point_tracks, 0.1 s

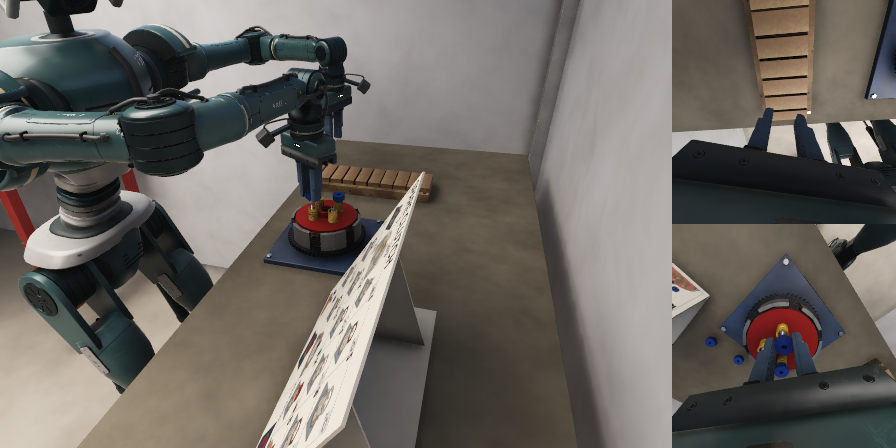R -51 -63 872, 2 86 52, -69 -36 63, 23. L -6 -233 1139, 3 85 52, -56 44 -70, 30. Base. Camera 531, -3 -85 -52
0: (306.3, 134.3, 0.810)
1: (316.8, 195.0, 0.859)
2: (302.8, 188.2, 0.886)
10: (331.2, 88.2, 1.077)
11: (327.2, 137.3, 1.122)
12: (337.9, 131.7, 1.157)
base: (0.000, 0.000, 0.000)

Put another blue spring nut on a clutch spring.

0: (306.7, 135.4, 0.811)
1: (313.3, 194.2, 0.866)
2: (306.8, 191.0, 0.879)
10: (331.1, 88.2, 1.077)
11: (327.1, 137.3, 1.122)
12: (337.8, 131.7, 1.156)
